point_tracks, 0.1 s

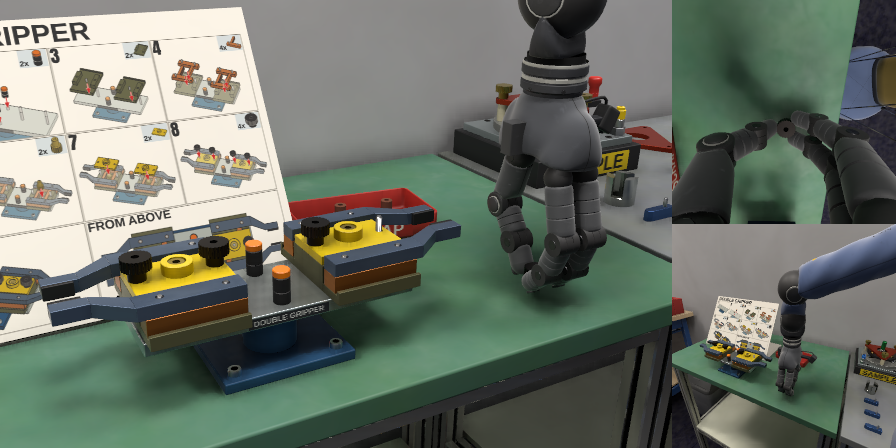R 202 40 780, 1 92 38, 43 34 -84, 15, tips 0 -20 177, 15 18 178, -15 16 178. Camera 362, 0 -93 -38
0: (545.6, 148.4, 0.734)
1: (523.1, 255.6, 0.794)
2: (545.1, 268.7, 0.765)
3: (0.000, -0.020, 0.177)
4: (0.015, 0.018, 0.178)
5: (-0.015, 0.016, 0.178)

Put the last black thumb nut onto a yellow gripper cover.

0: (547.1, 126.4, 0.726)
1: (528.6, 239.0, 0.780)
2: (542.0, 246.2, 0.763)
3: (0.000, -0.015, 0.175)
4: (0.015, 0.015, 0.177)
5: (-0.015, 0.013, 0.177)
